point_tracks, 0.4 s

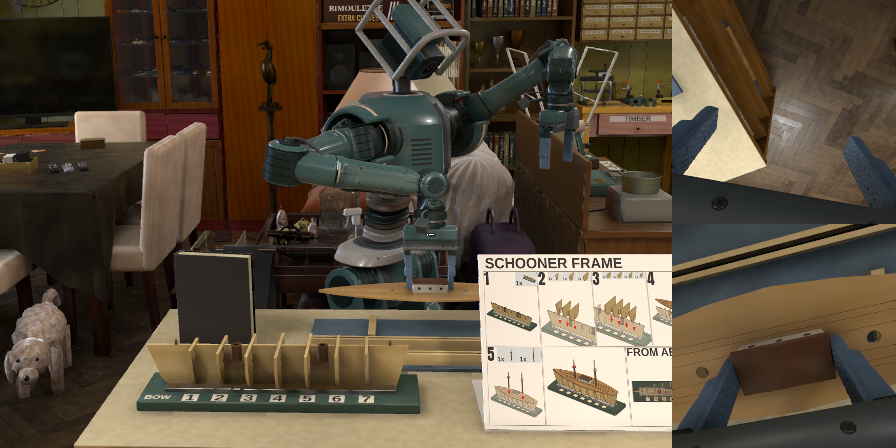R 196 124 1728, 1 99 13, -100 0 8, 74. L 524 -152 1966, 2 97 25, 64 -20 74, 110. Base. Camera 667, -2 -97 -25
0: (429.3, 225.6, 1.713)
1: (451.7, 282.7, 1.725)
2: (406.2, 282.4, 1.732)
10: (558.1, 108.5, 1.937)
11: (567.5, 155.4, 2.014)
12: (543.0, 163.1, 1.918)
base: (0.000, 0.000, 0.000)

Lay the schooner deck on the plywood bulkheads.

0: (404.5, 223.9, 1.654)
1: (425.2, 283.1, 1.667)
2: (383.2, 282.7, 1.673)
10: (558.0, 108.4, 1.936)
11: (567.4, 155.3, 2.014)
12: (542.9, 163.1, 1.918)
